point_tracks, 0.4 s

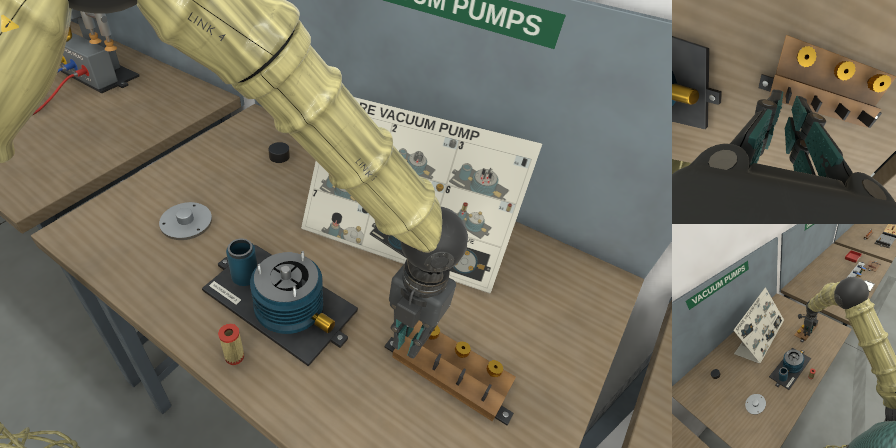R 124 184 802, -2 71 70, 81 42 -41, 16. Base. Camera 1653, 2 -71 -70
0: (420.9, 290.0, 0.718)
1: (401.4, 329.8, 0.809)
2: (420.3, 341.1, 0.794)
base: (0.000, 0.000, 0.000)

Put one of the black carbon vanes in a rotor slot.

0: (419.9, 297.2, 0.725)
1: (400.7, 335.7, 0.816)
2: (419.3, 347.3, 0.801)
